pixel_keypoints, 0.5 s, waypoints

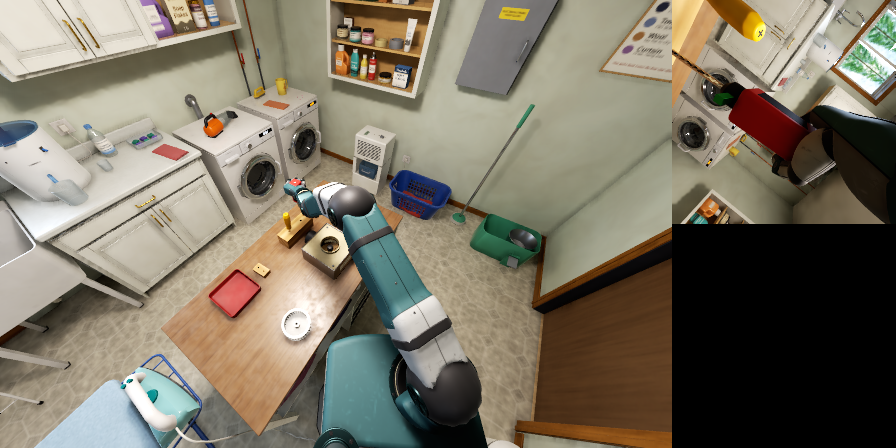R -163 -192 978, 17 -66 73, -98 -8 16, 0, tips 17 38 118, 22 49 110, 4 36 99. Base. Camera 955, 0 -63 -78

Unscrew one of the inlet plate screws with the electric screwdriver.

R478501379489471390484471391t503531485i499492496m499491489
